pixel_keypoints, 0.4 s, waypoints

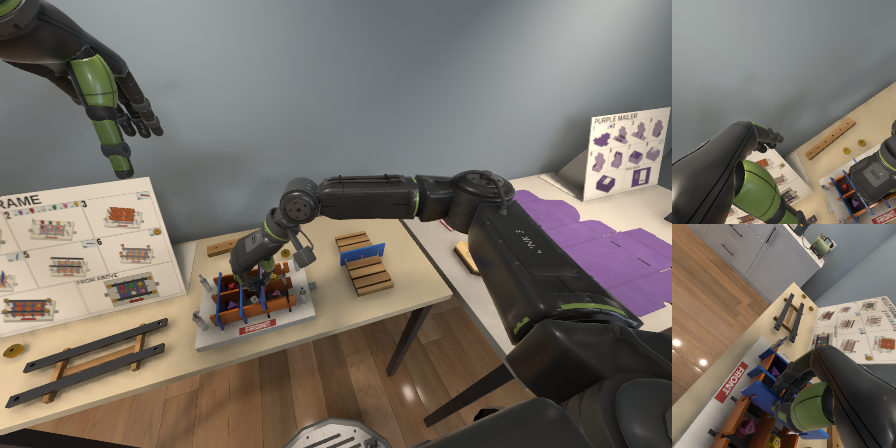R -167 126 509, -6 70 71, -94 19 -27, 1, tips 15 38 124, 23 55 125, 5 53 125, -10 43 56, -22 42 51. L -245 -98 292, 0 74 68, 29 65 -71, 96, tips 15 12 123, 21 -106 124, 4 -106 125, -13 -107 122, -28 -104 102. Base. Camera 550, 0 -74 -68

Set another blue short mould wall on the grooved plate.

R413539521427588516421591520t501510497i499495498m500493496r500500500l500500500 L228188500287414500315356500 B500500500
